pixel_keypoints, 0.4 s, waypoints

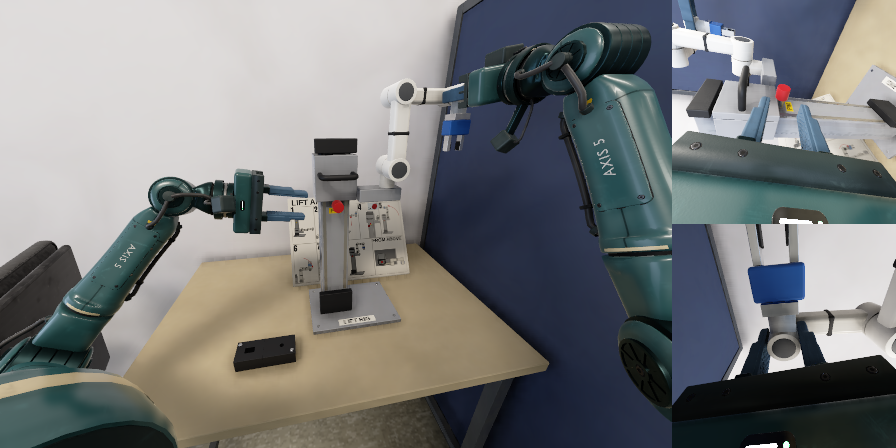R 237 -249 431, -18 -36 92, -97 24 -9, 33. L -73 -38 453, 92 3 38, -18 92 35, 36. Base. Head 28 22. Camera 482, 0 -93 -38

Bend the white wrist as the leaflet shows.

R676286504637301504604311500 L398464501 B500500500 E499500
